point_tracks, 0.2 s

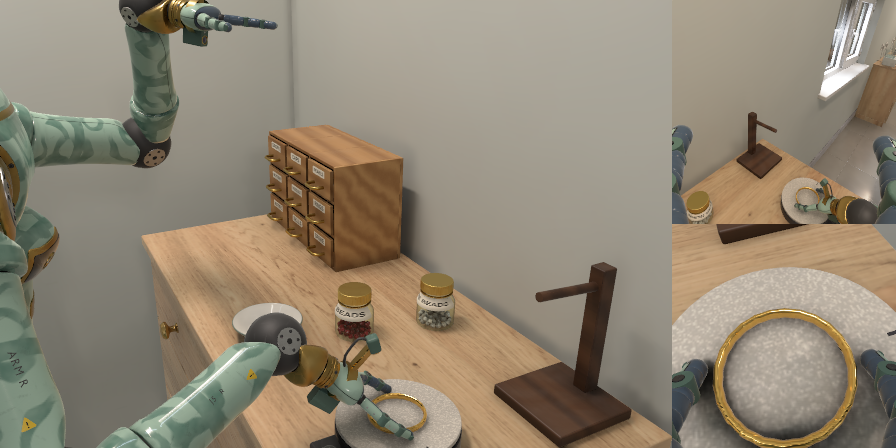R 69 218 752, 78 51 36, 19 35 -92, 75, tips 0 -43 96, 0 42 98. L -110 -249 806, 88 28 -39, -46 28 -84, 83, tips 0 50 96, 0 -49 97. Camera 520, 0 -93 -36
0: (313.0, 364.2, 0.708)
1: (383.1, 385.0, 0.795)
2: (405.7, 435.0, 0.708)
3: (0.000, -0.043, 0.096)
4: (0.000, 0.042, 0.098)
10: (173.6, 11.1, 0.853)
11: (222.9, 26.1, 0.763)
12: (270.4, 24.3, 0.850)
13: (0.000, 0.050, 0.096)
14: (0.000, -0.049, 0.097)

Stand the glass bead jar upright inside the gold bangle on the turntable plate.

0: (313.1, 364.9, 0.709)
1: (382.6, 384.4, 0.798)
2: (406.4, 437.3, 0.707)
3: (0.000, -0.046, 0.096)
4: (0.000, 0.046, 0.097)
10: (173.7, 11.3, 0.853)
11: (223.0, 26.1, 0.763)
12: (270.5, 24.3, 0.850)
